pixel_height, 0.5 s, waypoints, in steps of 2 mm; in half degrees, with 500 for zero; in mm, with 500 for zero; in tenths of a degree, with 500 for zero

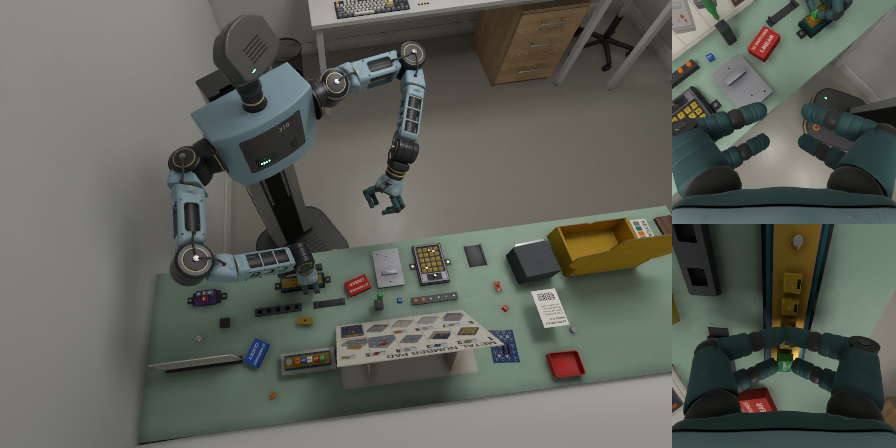R -165 1210 396, 0 100 0, -20 0 98, 0, tips 19 -6 109, 19 7 108, -19 15 108, -19 -13 108. L 75 1066 582, -35 79 -51, -82 0 57, 29, tips 19 22 109, 19 -23 109, -19 -22 109, -19 23 109. Base. Camera 2055, -6 89 45, 100 6 0

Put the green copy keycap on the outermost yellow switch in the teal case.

R309279424500500500521t500487501i500512501m500504501r500494501 L377211494500500500501t500500500i500500500m500500500r500500500 B500500500
